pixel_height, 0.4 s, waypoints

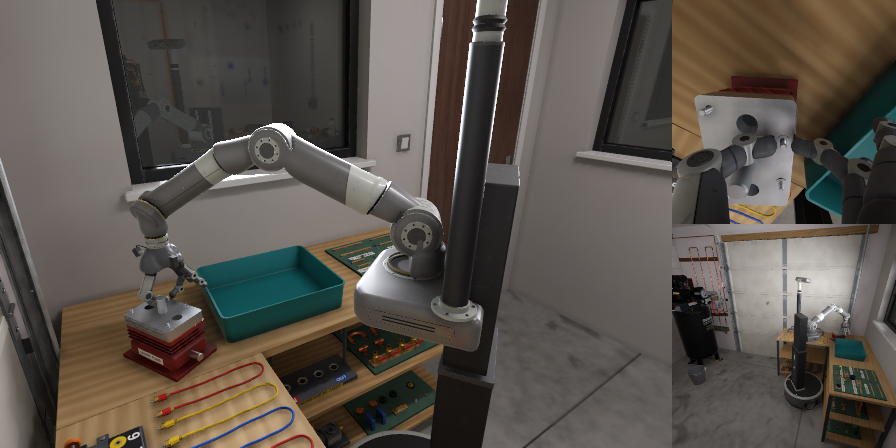R -494 606 977, 1 100 0, 47 0 89, 16, tips 0 -21 158, 30 115 164, 0 19 160, -30 113 167. Base. Camera 753, 0 35 94, 100 0 0

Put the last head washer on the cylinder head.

R162272234500500500501t500500500i500509493m500500500r500510491 B500500500
